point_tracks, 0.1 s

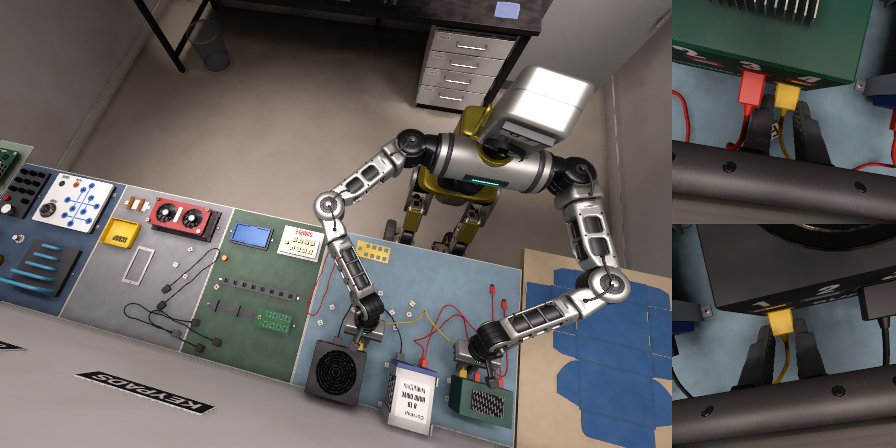R 76 366 958, -6 72 70, -97 -21 13, 20. L 381 430 919, -6 71 70, -97 -21 13, 20. Base. Camera 1935, -5 -34 -94
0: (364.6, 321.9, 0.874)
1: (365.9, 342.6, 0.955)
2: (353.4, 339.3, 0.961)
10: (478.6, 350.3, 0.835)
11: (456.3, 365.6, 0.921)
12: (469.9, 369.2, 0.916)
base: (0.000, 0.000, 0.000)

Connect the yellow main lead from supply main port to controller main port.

0: (364.3, 321.9, 0.874)
1: (362.7, 341.6, 0.957)
2: (356.4, 339.9, 0.959)
10: (478.7, 350.4, 0.835)
11: (459.7, 366.5, 0.920)
12: (466.6, 368.3, 0.917)
